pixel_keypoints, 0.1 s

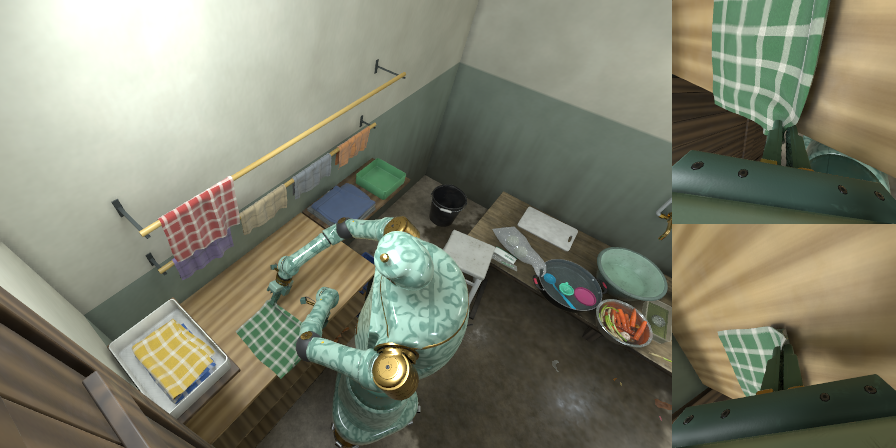R -278 347 1583, -39 82 41, 55 -15 82, 2. L -112 463 1494, -38 82 42, 56 -16 82, 7. Base. Camera 2275, 4 -65 -76

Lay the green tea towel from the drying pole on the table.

R447584504437615507439613501 L484632504475660500473663507 B500500500
